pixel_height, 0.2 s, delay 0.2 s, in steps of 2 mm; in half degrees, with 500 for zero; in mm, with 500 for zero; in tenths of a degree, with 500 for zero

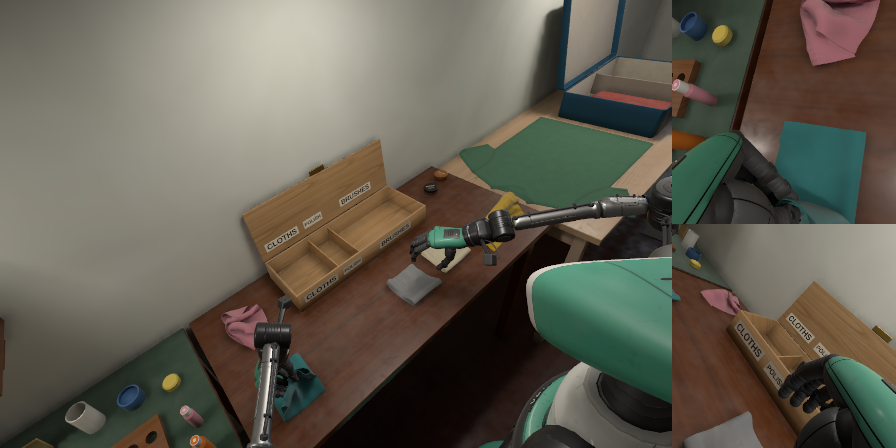R 147 748 660, -37 92 11, -89 -38 25, 60, tips 15 10 124, 21 84 125, 4 84 125, -13 85 122, -27 87 109. L -235 804 382, 38 92 -4, 92 -38 -10, 0, tips 14 -37 125, 18 -51 126, 5 -48 126, -12 -47 122, -27 -49 109. Base. Camera 1692, -10 65 75, 99 15 0

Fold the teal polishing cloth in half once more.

R426261472500500500501t500500500i500500500m500500500r500500500l500500500 L288376437499480488500t504475490i502515493m500508495r500500500l500500500 B500500500
